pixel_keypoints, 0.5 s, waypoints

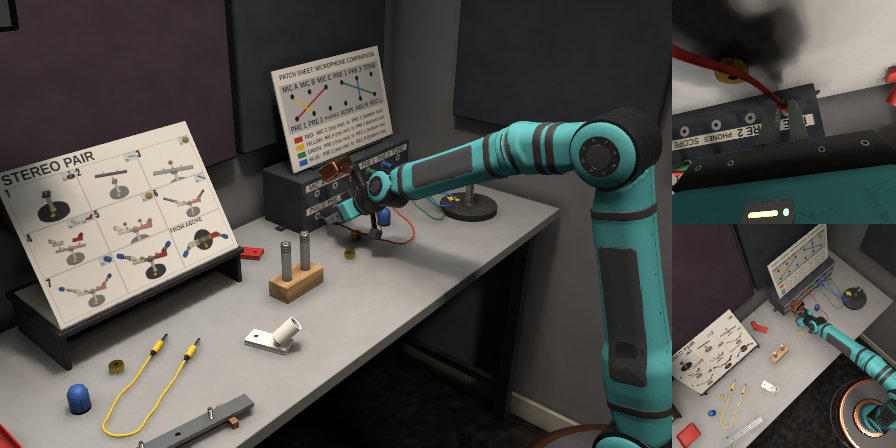R -7 -13 1690, -59 31 74, -66 33 -67, 13. Base. Camera 790, 0 -90 -45

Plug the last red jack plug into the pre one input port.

R520466506495487503489490508
